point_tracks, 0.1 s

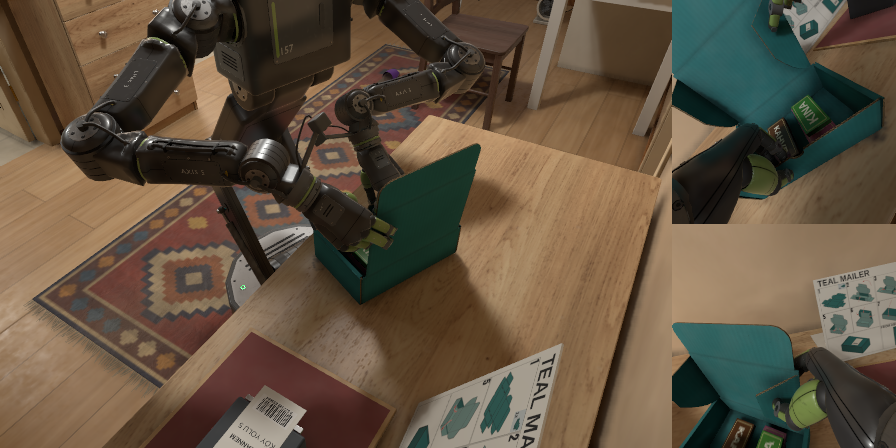R 75 5 842, 59 24 77, 57 56 -61, 17, tips 14 32 123, 23 63 125, 6 63 123, -10 42 59, -22 40 53. L 88 -29 1081, 2 76 65, -57 -53 63, 0, tips 14 -40 124, 24 -51 126, 2 -52 123, -10 -43 56, -22 -42 51. Base. Camera 752, -3 -75 -67
0: (337.7, 207.3, 0.750)
1: (373.0, 219.8, 0.854)
2: (386.6, 232.1, 0.831)
3: (0.014, 0.032, 0.123)
4: (0.023, 0.063, 0.125)
5: (0.006, 0.063, 0.123)
6: (-0.010, 0.042, 0.059)
7: (-0.022, 0.040, 0.053)
10: (377.6, 162.8, 1.002)
11: (373.0, 207.0, 1.087)
12: (378.7, 211.7, 1.074)
13: (0.014, -0.040, 0.124)
14: (0.024, -0.051, 0.126)
15: (0.002, -0.052, 0.123)
16: (-0.010, -0.043, 0.056)
17: (-0.022, -0.042, 0.051)
base: (0.000, 0.000, 0.000)

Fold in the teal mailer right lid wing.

0: (337.9, 207.7, 0.749)
1: (376.2, 222.8, 0.848)
2: (383.7, 229.5, 0.836)
3: (0.015, 0.044, 0.120)
4: (0.023, 0.056, 0.123)
5: (0.006, 0.058, 0.122)
6: (-0.010, 0.042, 0.058)
10: (377.1, 168.1, 1.012)
11: (372.5, 211.0, 1.097)
12: (378.2, 215.8, 1.085)
13: (0.019, -0.073, 0.107)
14: (0.019, -0.034, 0.117)
15: (0.005, -0.039, 0.116)
16: (-0.010, -0.043, 0.055)
17: (-0.021, -0.041, 0.051)
